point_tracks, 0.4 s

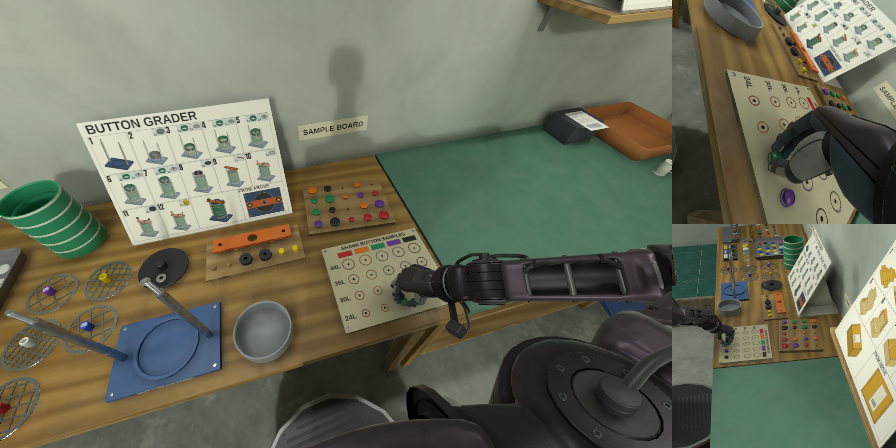R 150 165 583, 0 63 78, -82 -45 36, 8, tips 14 28 105, 21 49 106, 6 49 105, -8 36 48, -18 34 44. Base. Head -20 51. Camera 582, 0 -63 -78
0: (417.2, 272.0, 0.489)
1: (409.9, 302.2, 0.578)
2: (398.2, 295.2, 0.588)
3: (0.014, 0.028, 0.105)
4: (0.021, 0.049, 0.106)
5: (0.006, 0.049, 0.105)
6: (-0.008, 0.036, 0.048)
7: (-0.018, 0.034, 0.044)
base: (0.000, 0.000, 0.000)
head: (-0.350, 0.889)

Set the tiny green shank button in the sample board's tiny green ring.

0: (417.0, 272.4, 0.491)
1: (408.0, 301.5, 0.581)
2: (399.6, 296.5, 0.588)
3: (0.015, 0.037, 0.102)
4: (0.019, 0.044, 0.104)
5: (0.005, 0.045, 0.104)
6: (-0.008, 0.035, 0.049)
7: (-0.018, 0.034, 0.045)
head: (-0.348, 0.889)
